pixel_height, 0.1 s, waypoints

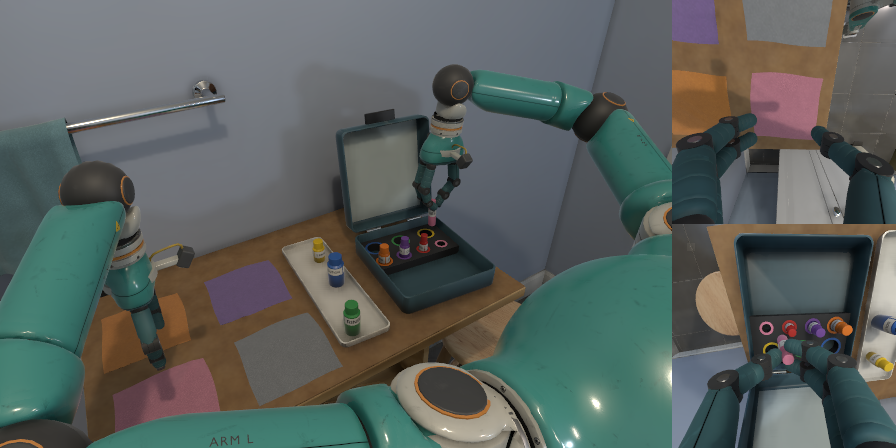R 181 454 786, -8 100 -3, -91 -8 -41, 0, tips 0 -10 145, 12 8 146, -12 7 147. L -281 453 428, -1 100 -1, 47 0 -88, 59, tips 0 39 145, 12 -38 147, -12 -38 146. Camera 593, -3 54 84, 100 5 0

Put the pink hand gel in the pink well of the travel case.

R444207116499501500499t500506498i500496499m500496499 L153338140500499500499t500500500i500500500m500500500
